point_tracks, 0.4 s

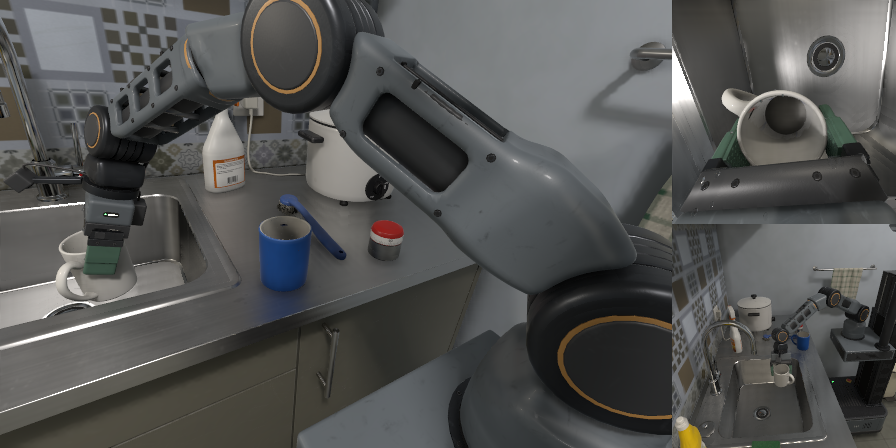R -371 43 515, -37 89 28, -55 -45 71, 78. Camera 1155, 10 -88 -46
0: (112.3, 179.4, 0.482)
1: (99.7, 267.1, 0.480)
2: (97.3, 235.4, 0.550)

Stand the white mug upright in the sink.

0: (123.0, 218.1, 0.517)
1: (100.9, 298.1, 0.509)
2: (99.8, 267.7, 0.573)
